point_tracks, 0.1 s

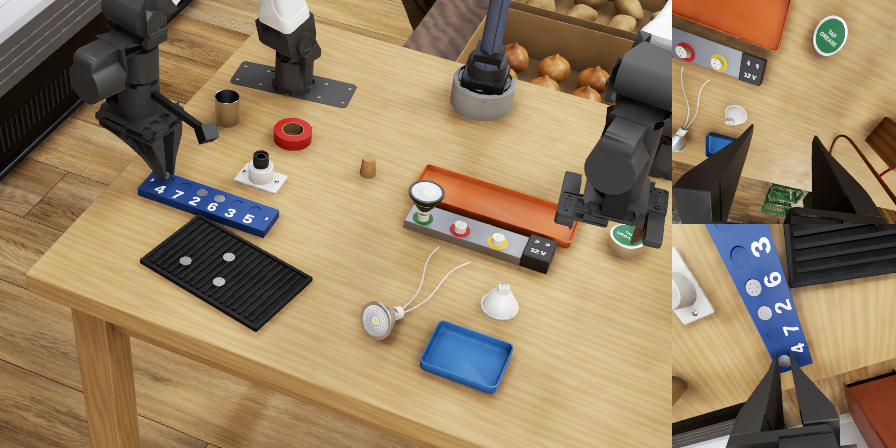R -242 -77 1594, -8 75 65, -53 52 -67, 15. L 338 5 1416, -9 78 62, 95 25 -17, 75. Camera 1054, 6 -74 -67
0: (163.3, 99.4, 1.516)
1: (172.9, 162.9, 1.606)
2: (157.3, 175.1, 1.582)
10: (626.0, 148.6, 1.342)
11: (639.7, 236.0, 1.407)
12: (565.0, 217.4, 1.424)

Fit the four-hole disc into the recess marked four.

0: (164.1, 99.9, 1.517)
1: (173.8, 163.3, 1.607)
2: (158.4, 175.4, 1.584)
10: (626.0, 148.7, 1.342)
11: (639.8, 236.0, 1.408)
12: (565.0, 217.5, 1.424)
